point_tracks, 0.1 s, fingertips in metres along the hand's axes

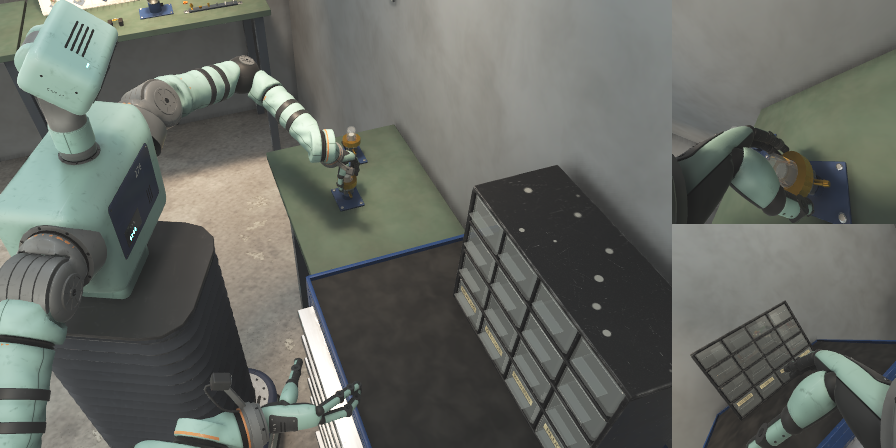R -15 229 848, 46 -49 74, 89 29 -36, 81, tips 13 -10 103, 18 89 104, 3 90 105. L 31 -119 1516, 5 70 71, -48 64 -60, 59, tips 12 -4 104, 20 -75 105, 5 -75 105. Base. Camera 1069, -4 -70 -71
0: (282.8, 437.0, 0.760)
1: (296.5, 362.7, 0.867)
2: (355.3, 388.5, 0.830)
3 thumb: (0.013, -0.010, 0.103)
4 index: (0.018, 0.089, 0.104)
5 middle: (0.003, 0.090, 0.105)
10: (344.9, 142.6, 1.431)
11: (339.6, 187.4, 1.492)
12: (353.2, 170.0, 1.539)
13 thumb: (0.012, -0.004, 0.104)
14 index: (0.020, -0.075, 0.105)
15 middle: (0.005, -0.075, 0.105)
base: (0.000, 0.000, 0.000)

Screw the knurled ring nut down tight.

0: (282.3, 436.8, 0.760)
1: (296.0, 362.5, 0.867)
2: (354.8, 388.3, 0.830)
10: (344.8, 142.9, 1.430)
11: (339.6, 187.5, 1.492)
12: (352.9, 170.1, 1.540)
13 thumb: (0.013, -0.003, 0.104)
14 index: (0.021, -0.076, 0.105)
15 middle: (0.005, -0.076, 0.105)
